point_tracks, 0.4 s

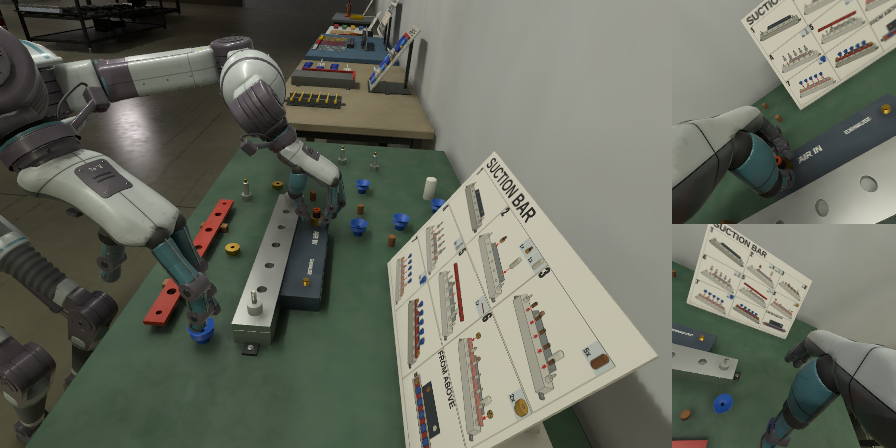R -212 75 444, -6 84 54, 92 25 -30, 119, tips 21 -14 152, 30 130 154, 6 130 155. L -44 -18 827, -4 83 56, -100 -6 1, 16, tips 23 -39 153, 34 -74 155, 8 -77 154. Base. Camera 497, 5 -84 -54
0: (130.1, 197.6, 0.379)
1: (110.3, 269.8, 0.464)
2: (202.7, 305.8, 0.423)
3: (0.021, -0.014, 0.152)
4: (0.030, 0.130, 0.154)
5: (0.006, 0.130, 0.155)
10: (315.7, 164.8, 0.760)
11: (306.7, 214.5, 0.827)
12: (323.2, 215.4, 0.827)
13: (0.023, -0.039, 0.153)
14: (0.034, -0.074, 0.155)
15: (0.008, -0.077, 0.154)
base: (0.000, 0.000, 0.000)

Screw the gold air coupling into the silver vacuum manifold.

0: (130.4, 198.5, 0.378)
1: (110.5, 270.6, 0.464)
2: (202.9, 306.7, 0.423)
10: (317.5, 164.5, 0.762)
11: (311.9, 214.4, 0.828)
12: (321.5, 215.1, 0.828)
13: (0.022, -0.046, 0.152)
14: (0.033, -0.068, 0.153)
15: (0.008, -0.072, 0.152)
